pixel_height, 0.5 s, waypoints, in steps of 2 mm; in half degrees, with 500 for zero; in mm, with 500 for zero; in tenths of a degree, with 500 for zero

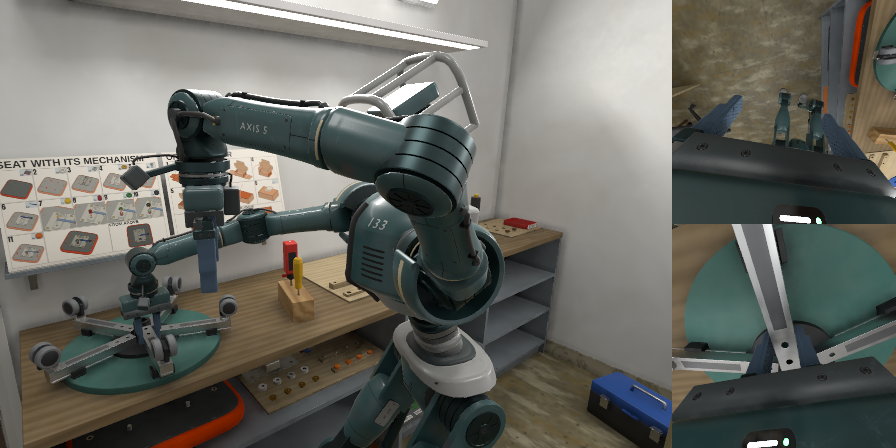R -482 553 960, -2 100 3, -80 1 -60, 30. L -176 206 548, 0 100 0, -26 0 97, 110. Base. Camera 1408, 0 25 97, 100 -1 0

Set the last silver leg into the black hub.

R149335425500501500470 L210266601 B500500500
